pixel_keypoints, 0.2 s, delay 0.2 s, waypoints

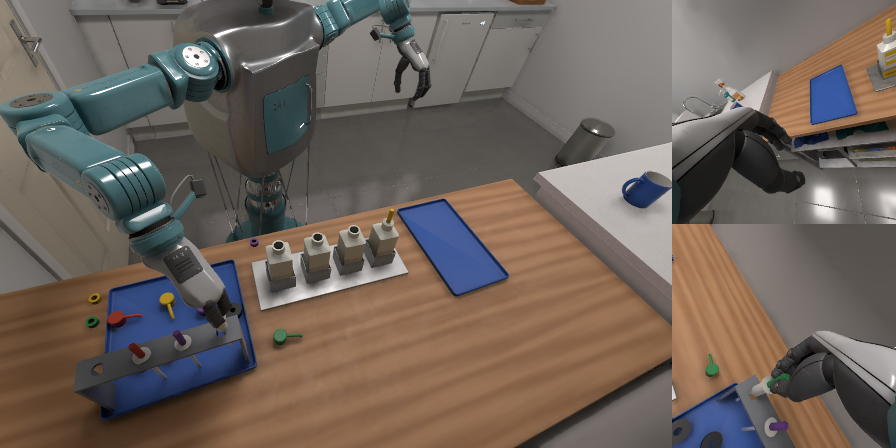R -195 135 504, -10 66 75, 70 58 -42, 2, tips 16 38 125, 24 55 125, 6 55 126. L 216 -398 958, -10 66 74, -81 -48 32, 46, tips 15 -16 124, 23 -77 125, 6 -77 126. Base. Camera 710, 10 -66 -75

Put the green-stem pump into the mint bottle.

R350519394367591411374602414t501510497i499496499m500494497 L581239500561297499579307501t500500500i501500500m500500500 B500500500
